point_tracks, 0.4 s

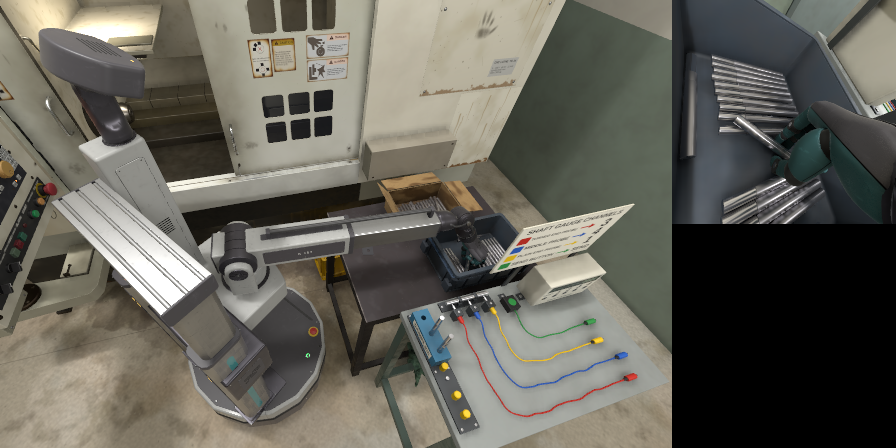R 524 140 1245, -9 62 78, 88 41 -22, 19, tips 15 31 122, 23 64 123, 6 64 123, -9 31 78, -18 32 70. Base. Camera 1020, 3 -65 -76
0: (482.1, 240.9, 1.152)
1: (463.4, 256.4, 1.249)
2: (473.0, 260.7, 1.241)
3: (0.015, 0.031, 0.122)
4: (0.023, 0.064, 0.123)
5: (0.006, 0.064, 0.123)
6: (-0.009, 0.031, 0.078)
7: (-0.018, 0.032, 0.070)
base: (0.000, 0.000, 0.000)

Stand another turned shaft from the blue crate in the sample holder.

0: (482.2, 241.0, 1.152)
1: (464.6, 256.9, 1.248)
2: (471.9, 260.3, 1.242)
3: (0.015, 0.035, 0.122)
4: (0.024, 0.058, 0.122)
5: (0.006, 0.059, 0.123)
7: (-0.018, 0.032, 0.071)
base: (0.000, 0.000, 0.001)
